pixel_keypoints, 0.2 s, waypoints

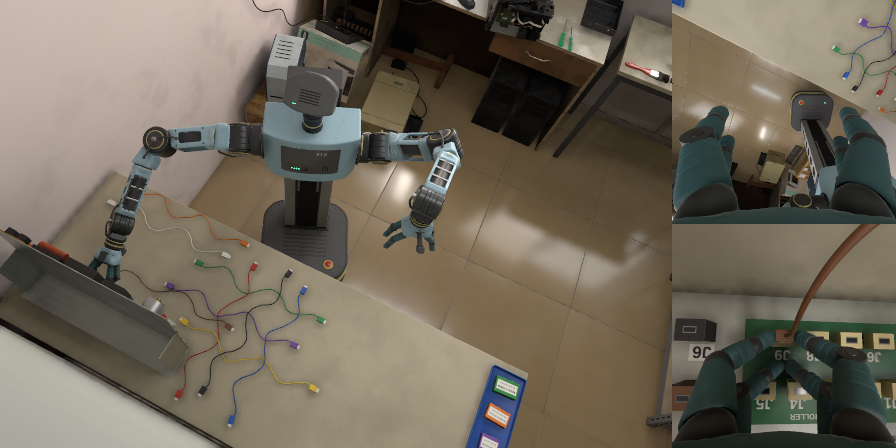R -807 203 1679, -39 92 5, 92 39 -8, 17, tips 20 -15 129, 19 18 130, -19 8 130, -19 -8 130. L 212 48 1428, -8 45 89, -100 -6 -6, 112, tips 19 66 131, 19 -66 131, -19 -66 131, -19 66 131. Base. Camera 1730, 8 -46 -89

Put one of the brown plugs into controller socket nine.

R276539501257583500269592500t500499500i500500499m500501500r500499500 L581494500549521500594525500 B500500500
